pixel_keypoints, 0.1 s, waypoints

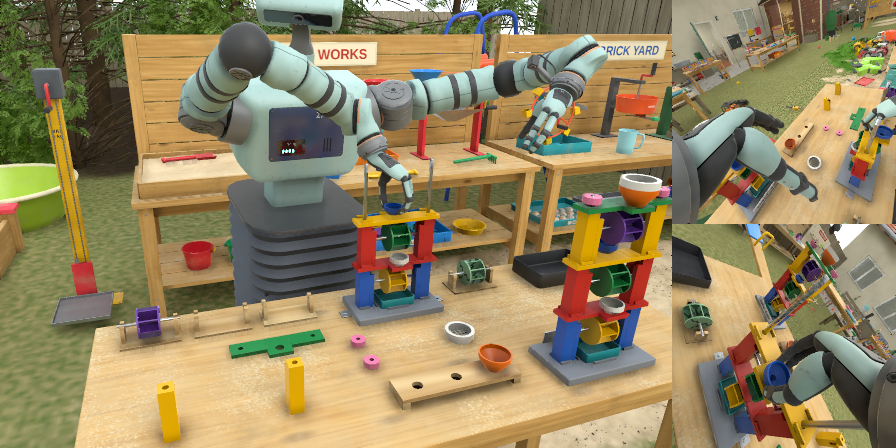R 123 -39 1087, 0 93 37, 75 25 -62, 33, tips 13 15 104, 18 60 105, 3 61 105. L 371 -165 1009, -50 77 41, 21 -36 91, 81, tips 13 10 103, 18 -89 104, 3 -90 105. Base. Camera 594, 1 -93 -37

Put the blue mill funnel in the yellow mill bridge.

R560388500550468496564475504t501513497i499492498m500496499 L729293500684365500691381500 B500500500
